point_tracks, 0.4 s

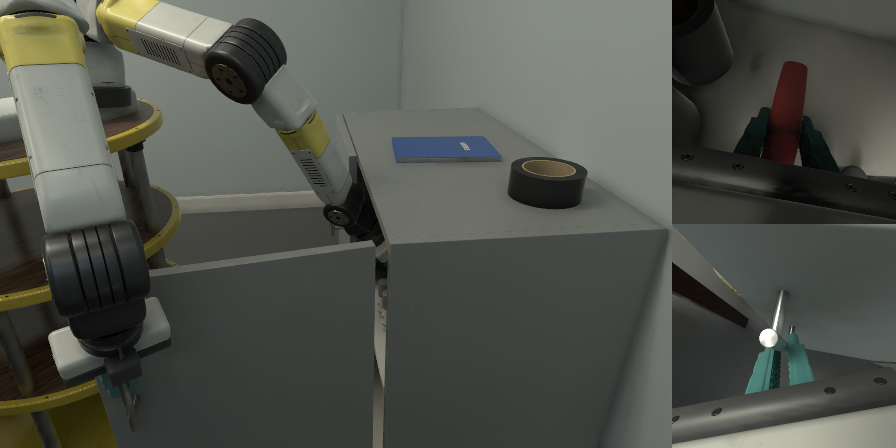R -274 203 605, -25 63 73, 81 -27 51, 12. L 184 113 1112, 64 59 49, 17 51 -84, 36. Camera 1114, -2 -90 -44
0: (112.3, 338.8, 0.517)
1: (107.9, 386.6, 0.597)
2: (133.9, 375.6, 0.614)
10: (382.9, 241.9, 1.054)
11: (416.6, 278.4, 1.089)
12: (409.4, 264.2, 1.136)

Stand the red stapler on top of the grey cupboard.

0: (115.2, 336.0, 0.517)
1: (115.5, 382.6, 0.600)
2: (131.8, 375.7, 0.610)
10: (379.7, 235.8, 1.031)
11: (416.9, 263.1, 1.082)
12: (407.6, 252.0, 1.118)
